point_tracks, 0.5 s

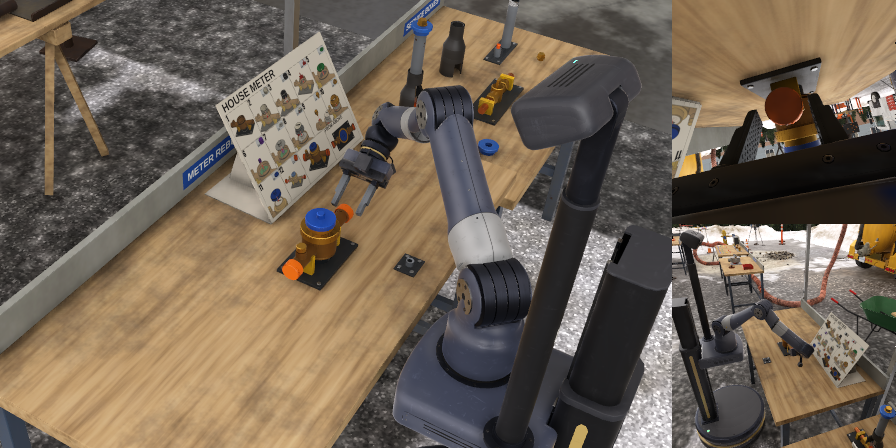R 27 -42 1994, -44 88 -20, 87 36 -33, 52. Base. Camera 1314, 6 -76 -64
0: (369.9, 158.4, 2.018)
1: (333.0, 198.7, 2.006)
2: (361.0, 210.0, 1.982)
base: (0.000, 0.000, 0.000)

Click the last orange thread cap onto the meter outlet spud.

0: (375.8, 121.6, 1.965)
1: (334.9, 163.5, 1.975)
2: (374.7, 178.8, 1.943)
